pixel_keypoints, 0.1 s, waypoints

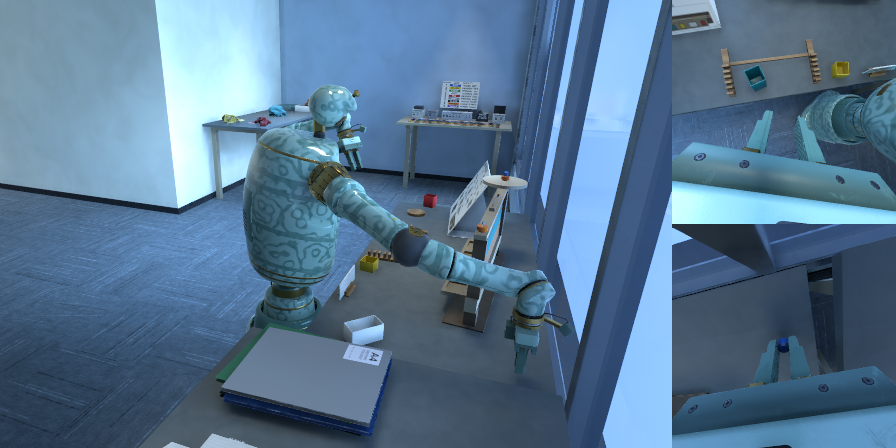R 447 345 1105, -1 94 34, -33 32 -89, 15. L 85 -238 1891, 33 94 2, -66 24 -71, 32. Base. Camera 744, 2 -94 -35

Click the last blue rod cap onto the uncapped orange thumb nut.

R681566463687637439688643449 L510373500 B500500500
